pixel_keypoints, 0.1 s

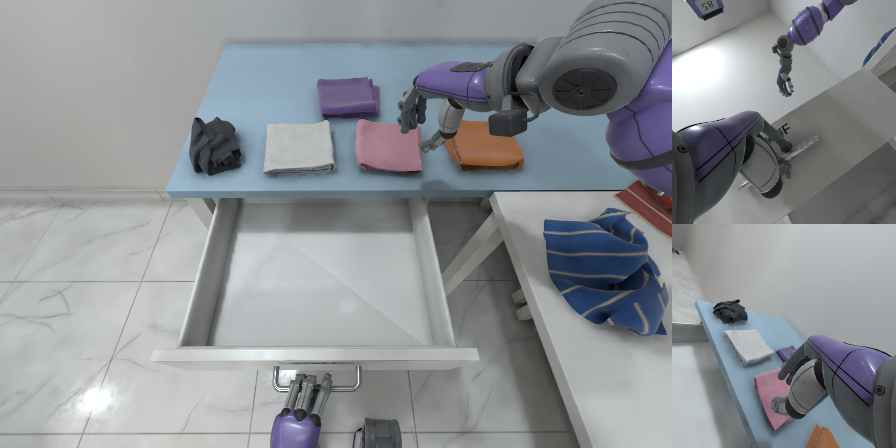R 124 -137 432, -11 38 92, -56 -79 26, 27, tips 15 26 124, 21 67 125, 4 68 125, -13 68 122. L -30 269 476, 19 -37 91, -13 91 40, 0, tips 16 -38 117, 28 -57 126, 4 -44 122, -13 -48 121. Base. Head 0 57. Camera 1262, 0 -54 -84

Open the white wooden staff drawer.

R619259498589379500572350497t500499500i500500500m500500500r500500500 L457859488480748493482732489t499502500i501498500m500498499r500498500 B500500500 E500499
